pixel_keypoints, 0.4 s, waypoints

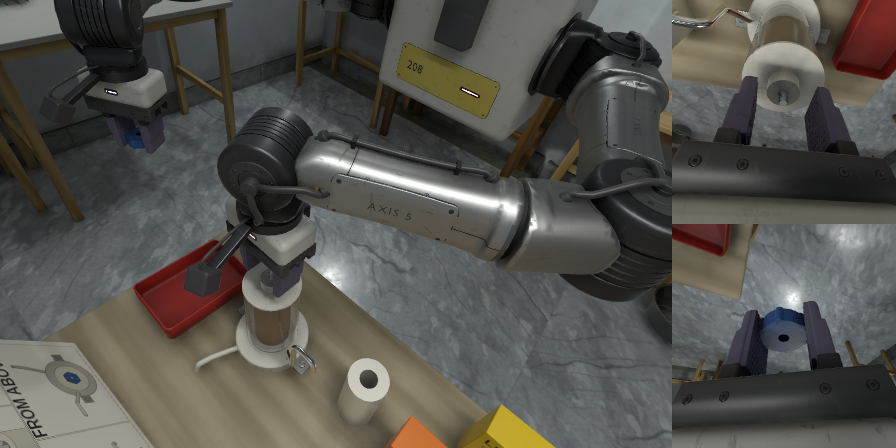R -298 -132 567, -12 68 72, -97 -23 6, 35. L -82 56 472, -11 68 73, -74 -55 39, 45. Camera 581, 12 -68 -72

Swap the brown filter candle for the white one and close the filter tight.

R281252500311371502299366498 L435481537428568513442586547
